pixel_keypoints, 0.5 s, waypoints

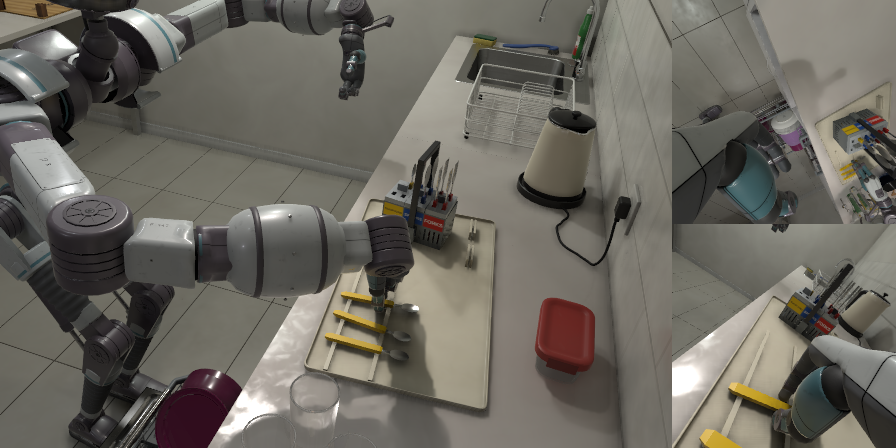R 92 147 1184, -5 81 59, 37 -53 76, 4, tips 21 41 153, 24 76 155, 8 54 93. L 36 -377 1568, -17 54 -83, 6 -83 -55, 29, tips 22 -34 153, 30 -82 155, 6 -83 154. Base. Camera 1699, 7 -83 -56

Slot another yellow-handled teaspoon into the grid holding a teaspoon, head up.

R551538500543613502547604498t500506500i500493500m500500500 L519264500513270499512300501t500500500i500501500m500500500 B500500500
